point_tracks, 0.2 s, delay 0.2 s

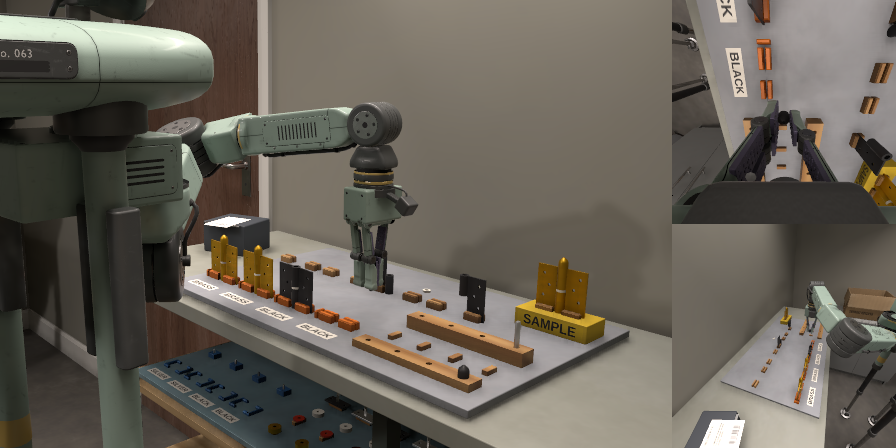R 57 85 1160, -1 98 20, 73 -13 67, 14. Base. Camera 425, 2 -98 -21
0: (372.0, 202.3, 1.136)
1: (362.9, 276.7, 1.149)
2: (377.4, 273.1, 1.171)
base: (0.000, 0.000, 0.000)

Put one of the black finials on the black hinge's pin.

0: (338.1, 186.0, 1.194)
1: (332.9, 256.3, 1.212)
2: (341.4, 254.4, 1.226)
